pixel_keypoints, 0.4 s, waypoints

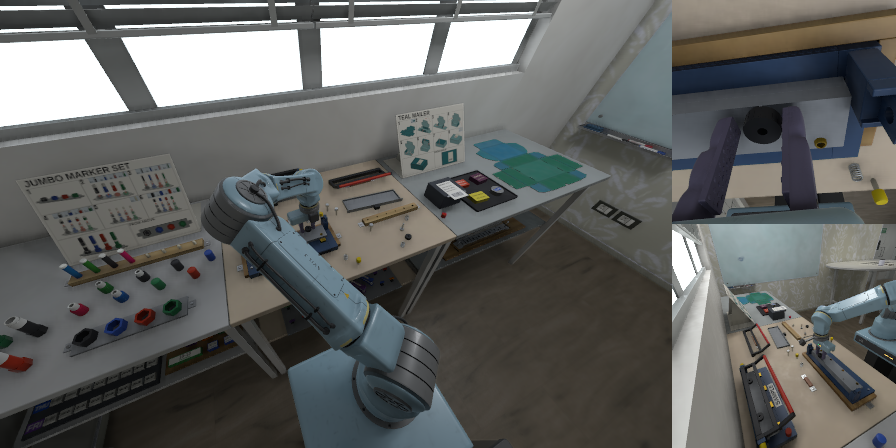R -91 8 837, 0 70 72, 88 -34 33, 32. Head -23 46. Camera 669, 0 -70 -72

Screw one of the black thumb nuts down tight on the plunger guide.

R469463506470507495475492516 E500500
